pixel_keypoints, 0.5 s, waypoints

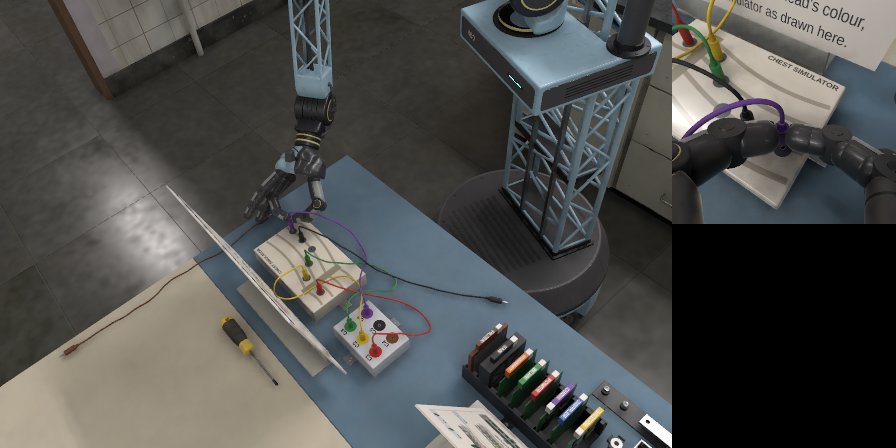R -108 -9 1434, -21 97 -6, -92 -18 34, 4, tips 0 -16 159, 30 94 177, 0 11 161, -30 94 176. Base. Camera 1157, -13 -63 -77

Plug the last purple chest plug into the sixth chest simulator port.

R466425506457498507451497505t500509495i500499500m500486492r500500500 B500500500
